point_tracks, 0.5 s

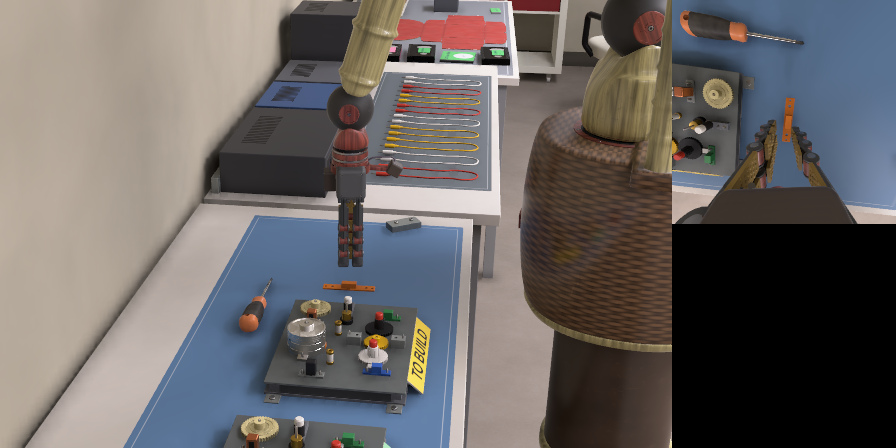R 26 53 1777, 0 92 40, -3 -40 92, 23. Base. Camera 847, 0 -91 -41
0: (349.2, 191.1, 1.729)
1: (349.5, 256.4, 1.757)
2: (348.6, 246.5, 1.796)
base: (0.000, 0.000, 0.000)

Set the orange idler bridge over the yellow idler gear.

0: (348.6, 206.2, 1.749)
1: (347.1, 270.4, 1.778)
2: (349.3, 260.2, 1.817)
